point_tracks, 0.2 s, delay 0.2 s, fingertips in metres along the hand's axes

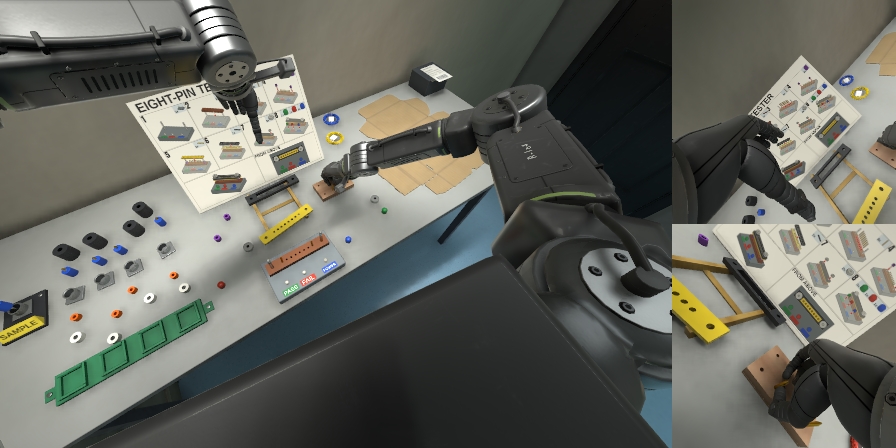R -10 -114 774, 0 51 86, -72 -59 35, 6, tips 15 26 90, 15 53 92, 6 37 62, -8 33 55, -18 33 50. L -165 -200 483, 0 51 86, 40 79 -47, 81, tips 13 10 103, 18 -89 104, 3 -90 105, -11 -90 102, -24 -88 86. Base. Camera 1434, 0 -51 -86
0: (331.3, 159.0, 0.671)
1: (334.8, 189.1, 0.770)
2: (328.9, 184.7, 0.779)
3 thumb: (0.015, 0.026, 0.090)
4 index: (0.015, 0.053, 0.092)
5 middle: (0.006, 0.037, 0.062)
6 ring: (-0.008, 0.033, 0.055)
7 little: (-0.018, 0.033, 0.050)
10: (229.1, 54.7, 0.380)
11: (258.1, 137.5, 0.460)
12: (245.7, 107.4, 0.507)
13 thumb: (0.013, 0.010, 0.103)
14 index: (0.018, -0.089, 0.104)
15 middle: (0.003, -0.090, 0.105)
16 ring: (-0.011, -0.090, 0.102)
17 little: (-0.024, -0.088, 0.086)
base: (0.000, 0.000, 0.000)

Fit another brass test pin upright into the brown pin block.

0: (331.3, 159.0, 0.671)
1: (334.1, 188.6, 0.771)
2: (329.5, 185.2, 0.778)
3 thumb: (0.015, 0.029, 0.090)
4 index: (0.016, 0.045, 0.092)
10: (229.0, 54.8, 0.380)
11: (258.1, 137.6, 0.460)
12: (245.6, 107.4, 0.507)
